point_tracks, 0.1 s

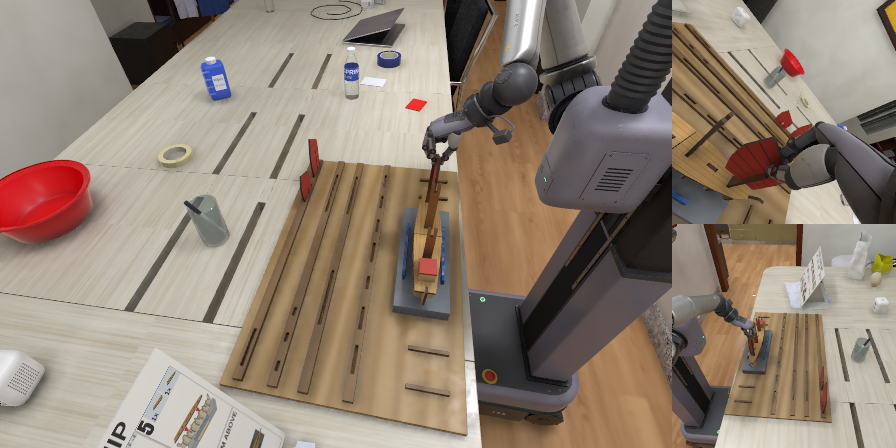R 216 -138 767, 0 66 75, -95 -22 20, 0, tips 13 31 105, 20 42 106, 5 44 105, -8 36 47. Base. Camera 711, -5 -69 -73
0: (448.9, 107.7, 0.677)
1: (440.6, 159.2, 0.765)
2: (431.0, 157.5, 0.769)
3: (0.013, 0.031, 0.105)
4: (0.020, 0.042, 0.106)
5: (0.005, 0.044, 0.105)
6: (-0.008, 0.036, 0.047)
base: (0.000, 0.000, 0.000)

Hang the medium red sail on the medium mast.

0: (448.3, 110.1, 0.680)
1: (440.0, 161.1, 0.768)
2: (430.6, 159.3, 0.772)
3: (0.016, 0.045, 0.100)
4: (0.017, 0.033, 0.102)
5: (0.005, 0.040, 0.103)
